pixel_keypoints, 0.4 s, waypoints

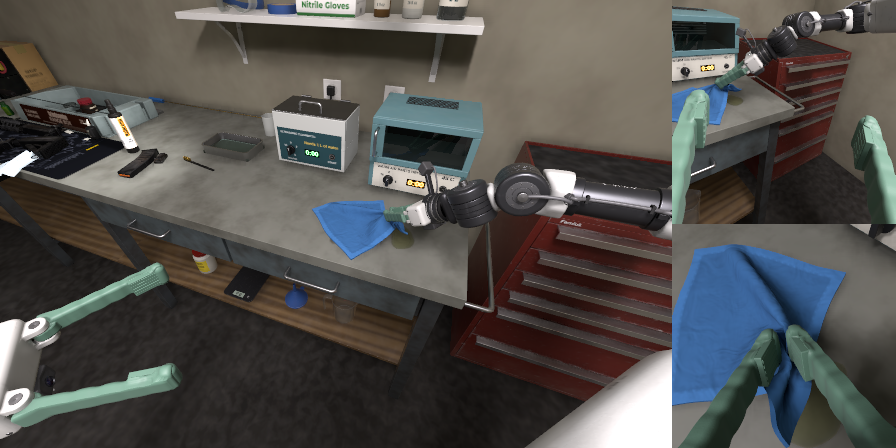R 152 -27 755, -44 5 90, 82 -39 42, 6. L -200 109 315, 87 -27 40, 48 61 -63, 124. Camera 1459, 0 -74 -67

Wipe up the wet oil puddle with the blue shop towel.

R583485516550492516555488512 L186716500
